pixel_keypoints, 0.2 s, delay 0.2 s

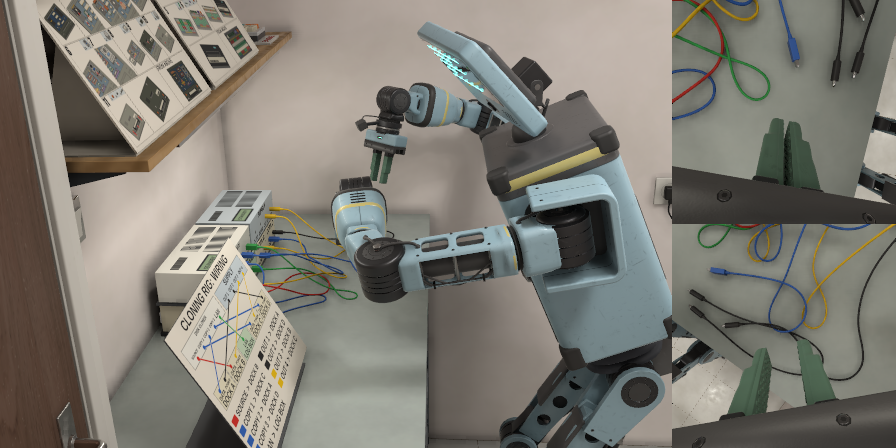R 114 -124 2111, -18 97 18, -66 -25 70, 26. L 65 89 1878, 9 76 65, 99 -1 -14, 4. Base. Camera 900, -5 -93 -37

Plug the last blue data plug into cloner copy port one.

R550363500547432500535427500 L523498545531552544525551544 B500500500
